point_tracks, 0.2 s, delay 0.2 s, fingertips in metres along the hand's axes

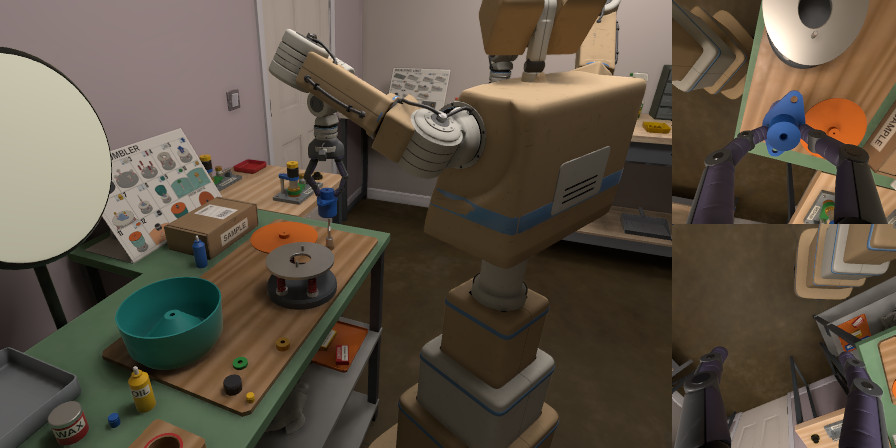R 488 -292 1332, 1 90 44, -80 27 -53, 126, tips 0 -74 146, 0 74 147. L -24 -87 1139, 1 89 45, -100 -2 6, 31, tips 0 24 145, 0 -24 146. Base. Camera 1495, -1 -90 -45
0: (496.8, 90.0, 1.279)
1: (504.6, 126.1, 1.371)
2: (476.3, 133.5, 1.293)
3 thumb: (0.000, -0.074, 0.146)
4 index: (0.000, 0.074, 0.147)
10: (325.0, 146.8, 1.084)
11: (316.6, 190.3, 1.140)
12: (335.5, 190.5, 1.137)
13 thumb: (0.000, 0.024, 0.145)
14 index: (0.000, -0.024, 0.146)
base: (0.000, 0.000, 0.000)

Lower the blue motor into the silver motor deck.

0: (496.8, 90.1, 1.278)
1: (504.6, 126.2, 1.370)
2: (476.3, 133.6, 1.293)
10: (307.7, 159.2, 1.003)
11: (302.3, 206.0, 1.055)
12: (316.8, 205.2, 1.059)
13 thumb: (0.000, 0.003, 0.138)
14 index: (0.000, 0.008, 0.133)
